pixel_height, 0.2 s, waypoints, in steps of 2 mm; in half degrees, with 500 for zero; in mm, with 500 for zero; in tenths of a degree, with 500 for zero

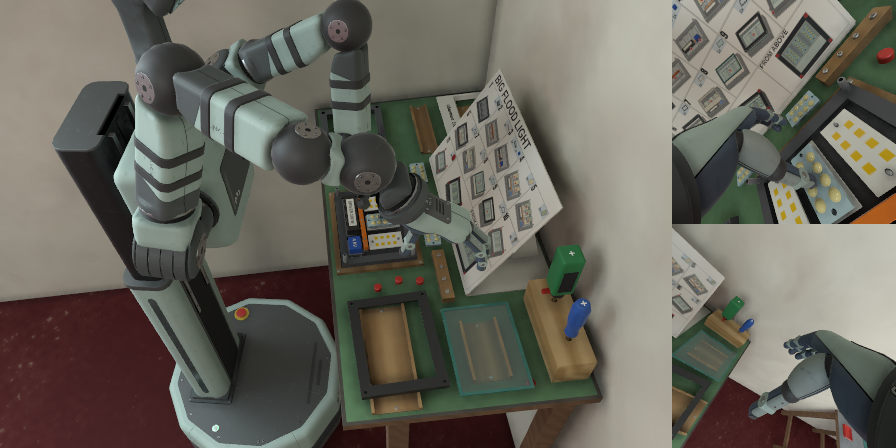R 93 646 477, 0 100 0, 100 0 -10, 81, tips 13 -10 103, 18 89 104, 3 90 105, -11 90 102. L 68 1042 884, -3 100 -1, -100 -3 -9, 77, tips 13 5 104, 20 -84 105, 6 -84 105, -8 -34 55. Base. Camera 1869, -6 77 64, 100 8 0

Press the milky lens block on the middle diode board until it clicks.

R441250611 L400214409500500500501t500500500i500500500m500500500r500500499 B500500500
